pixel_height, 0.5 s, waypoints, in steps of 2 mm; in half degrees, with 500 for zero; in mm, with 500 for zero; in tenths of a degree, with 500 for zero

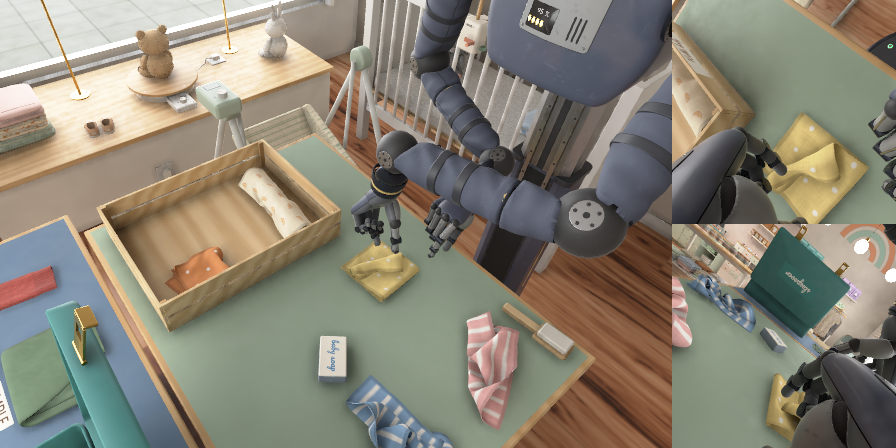R 247 750 649, -32 89 -32, -63 -45 -63, 35, tips 14 12 124, 15 81 126, 6 44 74, -10 40 66, -21 39 59. L 124 710 626, 20 85 -48, 47 -52 -72, 30, tips 15 -16 124, 15 -78 125, 7 -44 75, -10 -40 66, -22 -40 59. Base. Camera 1604, 2 72 69, 100 -3 0

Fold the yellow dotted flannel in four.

R438248428507502499498t500501500i500500500m500500500r500500500l500500500 L401242470532488513501t500500500i500500500m500500500l500500500 B500500500
